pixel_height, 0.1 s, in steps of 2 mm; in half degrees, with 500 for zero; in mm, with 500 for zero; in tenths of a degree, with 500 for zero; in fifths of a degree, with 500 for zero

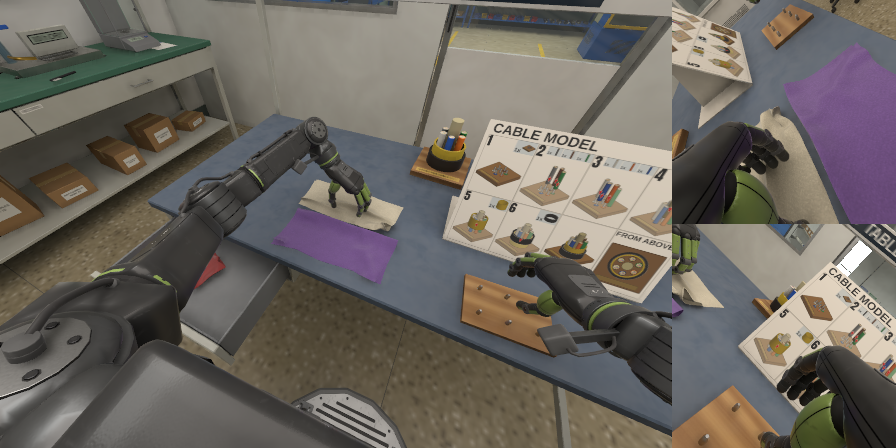R 341 419 216, 3 94 33, 8 -34 94, 43, tips 15 18 124, 21 76 125, 4 76 125, -12 76 122, -28 78 109. L 30 491 504, 0 100 -1, -92 1 40, 63, tips 15 -8 125, 21 -86 126, 4 -86 125, -13 -86 121, -27 -89 109. Base. Head 22 48. Camera 1318, 0 74 67, 100 0 0

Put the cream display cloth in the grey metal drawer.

R519287449500500500499t500499500i500500500m500501500r500500500l500500500 L345207412500500500501t500500500i500501500r500500500l500500500 B500500500
